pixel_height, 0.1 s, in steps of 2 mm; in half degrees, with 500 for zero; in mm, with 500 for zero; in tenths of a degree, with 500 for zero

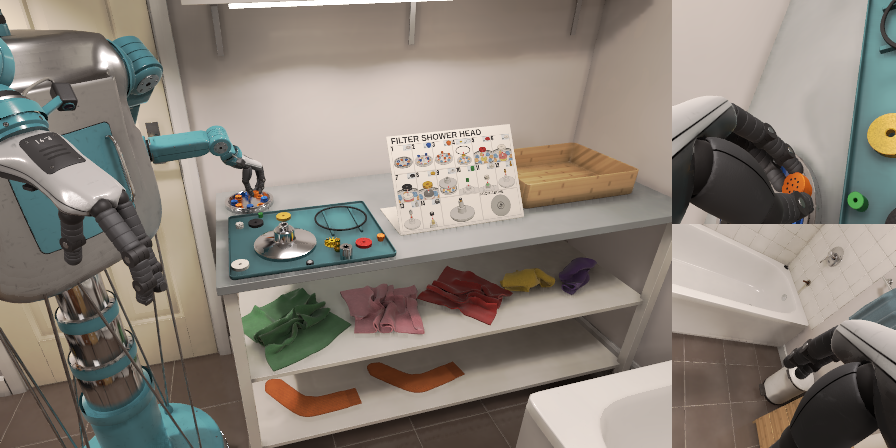R -228 236 363, 0 100 0, 88 0 -48, 96, tips 15 -12 123, 21 106 124, 4 106 125. L -282 576 1325, 0 100 -1, -55 -1 -83, 13, tips 17 -33 124, 23 -62 125, 5 -60 124. Base. Camera 1465, -1 47 88, 100 3 0

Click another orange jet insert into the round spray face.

R109267614 L257189434501470501487t503476491i499513496m500510496 B500500500
